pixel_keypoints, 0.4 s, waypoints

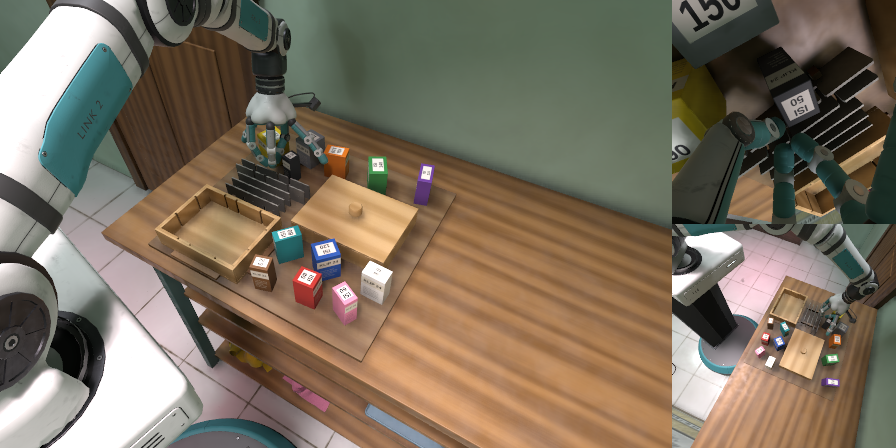R -142 -145 950, -4 87 50, -52 41 -75, 11, tips 0 -12 147, 112 -36 129, 8 12 147, -8 12 147, -112 -36 129. Base. Camera 685, -1 -67 -75

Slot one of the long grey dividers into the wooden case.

R433336514439410516428417511t500500500i500500500m500500500r500500500l500500500
